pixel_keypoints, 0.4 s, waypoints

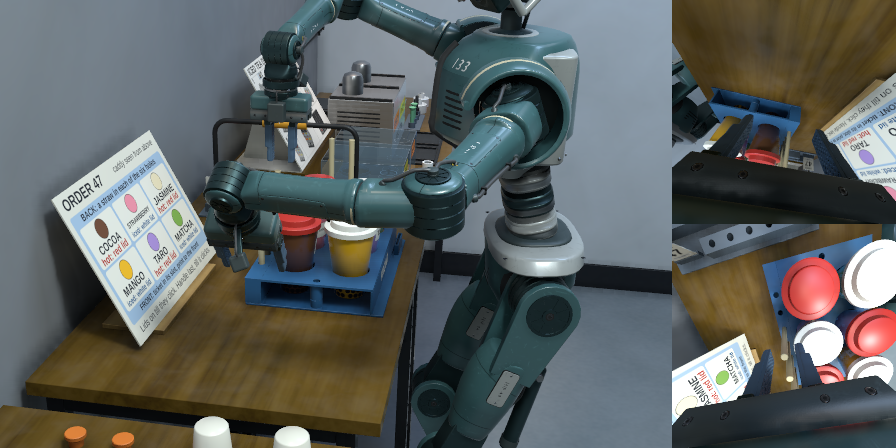R -107 -135 1777, -2 93 38, 98 9 -16, 30. L -134 60 1496, 10 55 83, -98 -8 17, 83. Base. Camera 769, 1 -93 -38

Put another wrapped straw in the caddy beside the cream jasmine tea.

R481268567469352566492354566 L404493500 B500500500
